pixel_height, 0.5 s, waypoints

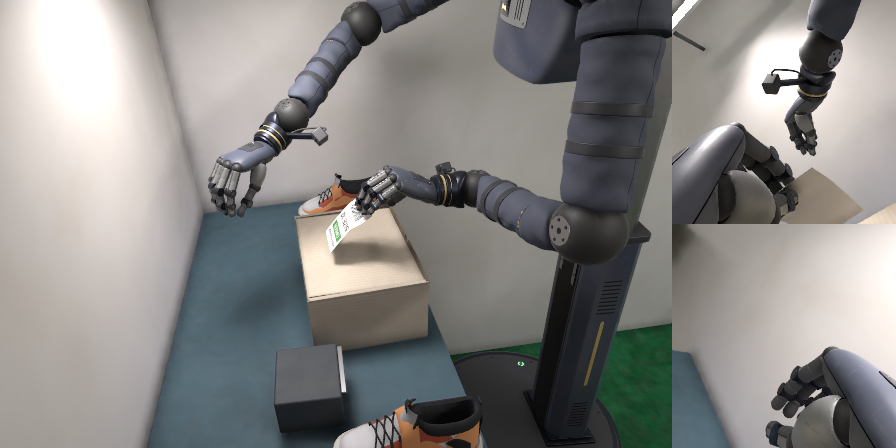R -223 439 786, -31 86 -40, -55 -51 -67, 10, tips 15 34 124, 21 59 125, 4 60 125, -13 60 122, -27 62 109. L 15 473 828, -85 51 -12, 51 86 6, 0, tips 15 -42 123, 21 -53 125, 4 -53 125, -13 -49 120, -28 -51 109. Base. Camera 718, -4 53 85, 100 8 0

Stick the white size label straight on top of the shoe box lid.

R259205248523478480499t500500500m500499499r500501500l500500500 L363206228501498498500t500492497i500507497m501505497r500500500l500500500 B500500500
